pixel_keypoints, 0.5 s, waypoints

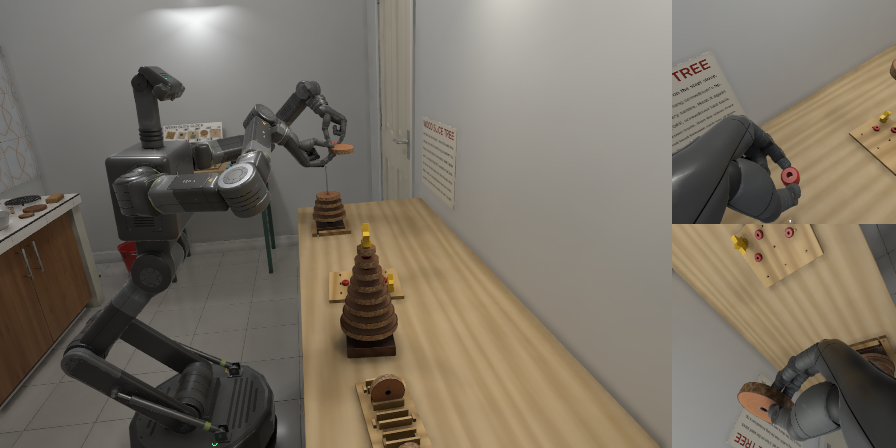R -17 -215 1262, 94 -18 30, 6 93 35, 8, tips 15 34 124, 23 58 125, 7 56 125, -10 43 56, -22 42 51. L -4 -289 1506, -2 100 -6, -98 -1 18, 8, tips 15 -30 124, 15 -62 125, 7 -44 67, -10 -42 60, -22 -41 54. Base. Camera 628, -6 -93 -35

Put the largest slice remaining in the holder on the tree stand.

R454398499493385501494395498t502521492i499493497m499487493r500500500l501499501 L499326500495376499501376501t500497499i500503499m500500500r500500500l500499499 B478628499
